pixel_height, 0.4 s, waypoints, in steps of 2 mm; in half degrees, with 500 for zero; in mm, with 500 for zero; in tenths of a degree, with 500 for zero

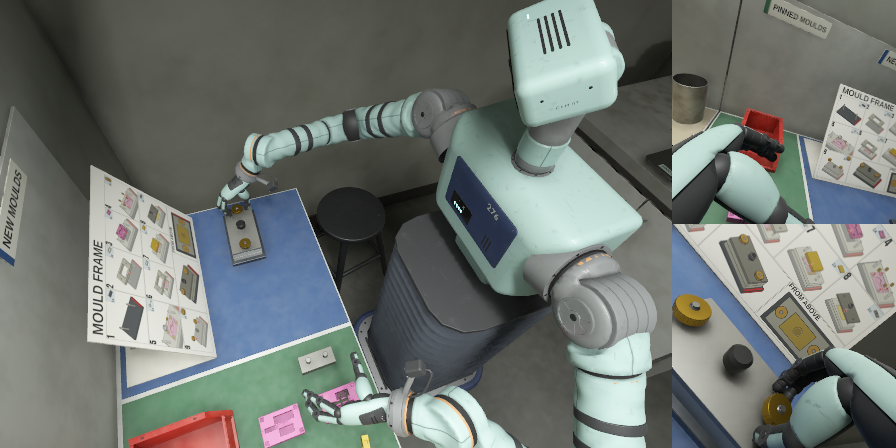R -239 819 640, 1 100 2, -92 2 -40, 34, tips 13 16 105, 20 63 106, 6 62 105. L 22 653 159, -49 44 75, 79 -15 60, 81, tips 13 10 103, 18 -89 104, 3 -89 105. Base. Camera 1682, 4 81 59, 100 -4 0

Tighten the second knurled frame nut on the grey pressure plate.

R236208432499407500475t499509500i499490500m500493500 L331376514500500500500 B500500500
